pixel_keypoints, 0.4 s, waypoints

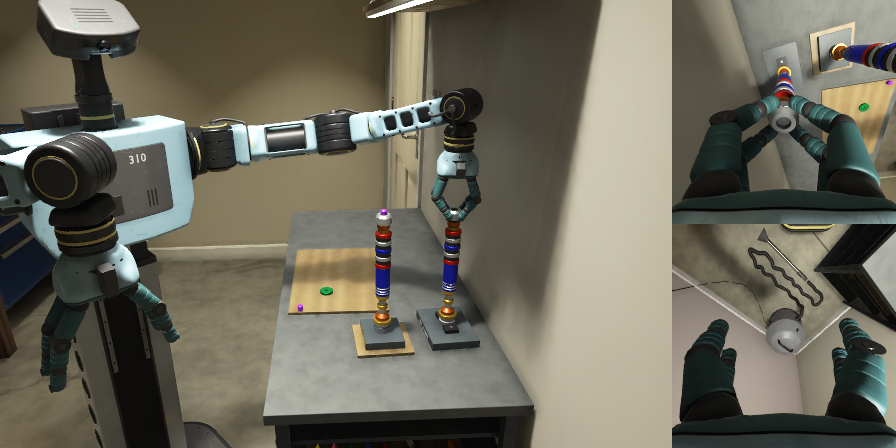R -268 149 587, 2 93 36, 74 -26 62, 112, tips 19 -66 131, 19 66 131, -19 66 131, -19 -66 131. L 252 -26 1041, 3 93 36, -99 -4 16, 9, tips 19 13 130, 19 -13 130, -19 -15 129, -19 14 130. Base. Camera 658, -2 -93 -36

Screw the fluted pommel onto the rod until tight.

R257548500217719500329651500 L620398500612480501622481499t500499500i500505498m500501500r500496498 B500500500
